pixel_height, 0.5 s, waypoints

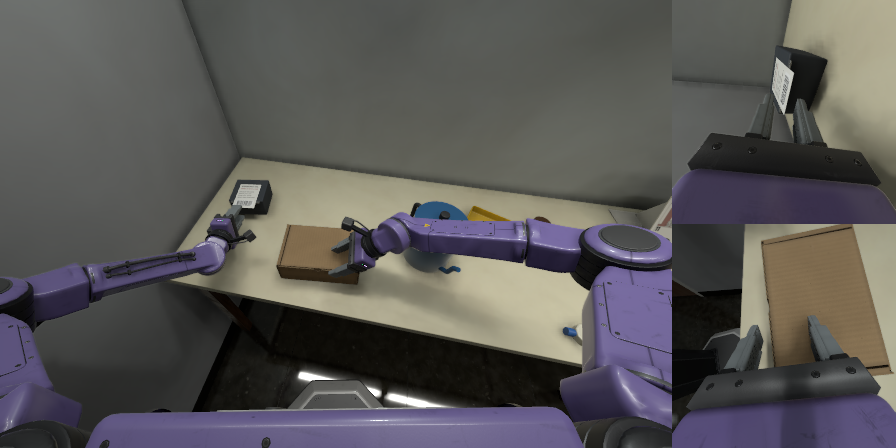R 1 603 340, -67 74 7, 8 -3 100, 64. L -316 608 517, 4 27 96, -1 96 -27, 30. Base. Camera 702, 0 79 61, 100 0 0

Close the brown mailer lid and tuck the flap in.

R339254132496500500499 L237212094500500501500 B500500500
